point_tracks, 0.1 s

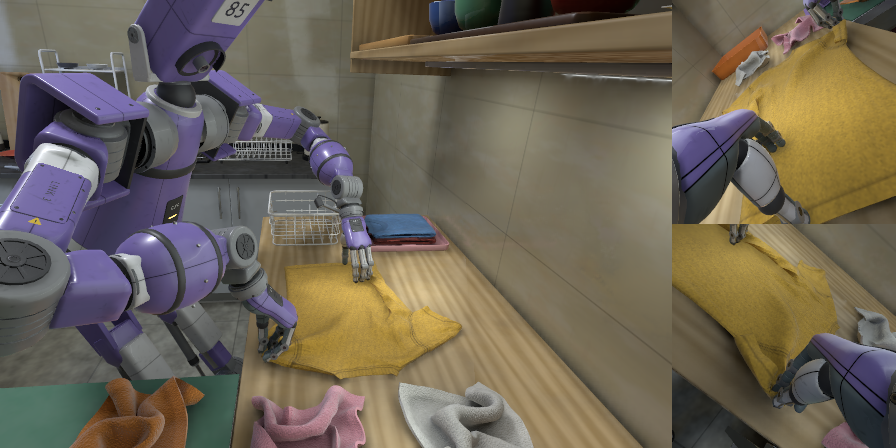R -131 229 728, -28 91 32, 94 19 29, 0, tips 15 42 126, 23 53 126, 3 52 127, -13 47 122. L 41 121 1049, -4 92 38, -31 -37 87, 84, tips 15 3 125, 21 -96 125, 4 -97 125, -12 -97 121. Base. Camera 528, 4 -92 -38
0: (280.2, 291.0, 0.690)
1: (259.9, 344.9, 0.725)
2: (270.4, 346.0, 0.731)
3: (0.015, 0.042, 0.126)
4: (0.023, 0.053, 0.126)
5: (0.003, 0.052, 0.127)
6: (-0.013, 0.047, 0.122)
10: (352.6, 226.8, 1.003)
11: (343.8, 259.0, 1.094)
12: (357.2, 277.3, 1.004)
13: (0.015, 0.003, 0.125)
14: (0.021, -0.096, 0.125)
15: (0.004, -0.097, 0.125)
16: (-0.012, -0.097, 0.121)
base: (0.000, 0.000, 0.000)

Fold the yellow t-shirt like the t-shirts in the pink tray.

0: (280.1, 291.1, 0.690)
1: (259.7, 345.0, 0.725)
2: (270.3, 346.1, 0.731)
3: (0.017, 0.069, 0.115)
4: (0.020, 0.039, 0.120)
5: (0.005, 0.041, 0.122)
10: (352.8, 227.1, 1.004)
11: (344.0, 259.3, 1.095)
12: (357.3, 277.4, 1.005)
13: (0.014, 0.003, 0.124)
15: (0.004, -0.094, 0.125)
